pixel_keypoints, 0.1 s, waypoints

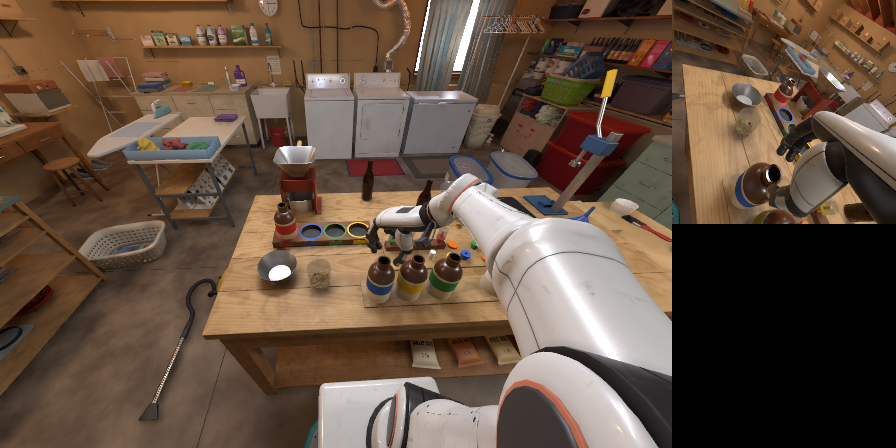R 153 88 674, 0 74 67, -67 -49 55, 54, tips 21 29 177, 34 104 178, 9 105 178, -14 57 94, -30 56 85. Base. Camera 748, 0 -75 -66

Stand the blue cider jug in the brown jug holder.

R554510539556561539540542530t500500500i500501500r500501499l501500499 B500500500
